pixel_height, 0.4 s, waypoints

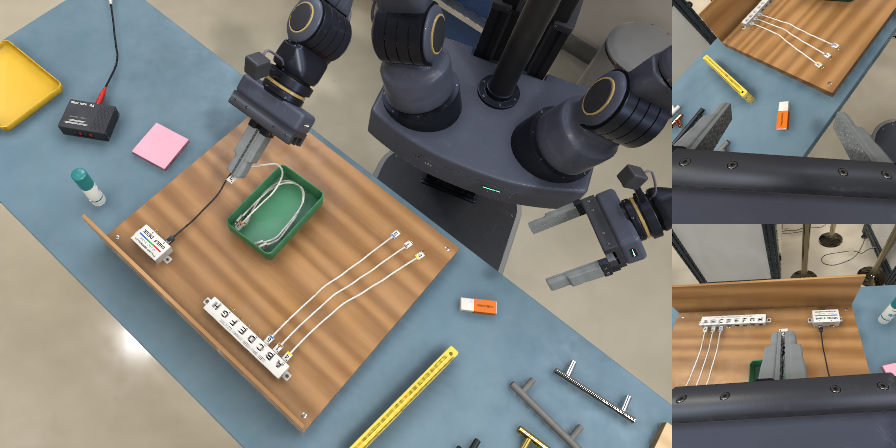R -112 686 407, -51 58 -64, -78 0 62, 2. L 352 748 306, -80 57 -18, 7 39 92, 110. Camera 870, 4 91 42, 100 -4 0

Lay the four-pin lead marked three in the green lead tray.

R258213093502500498501 L545252122
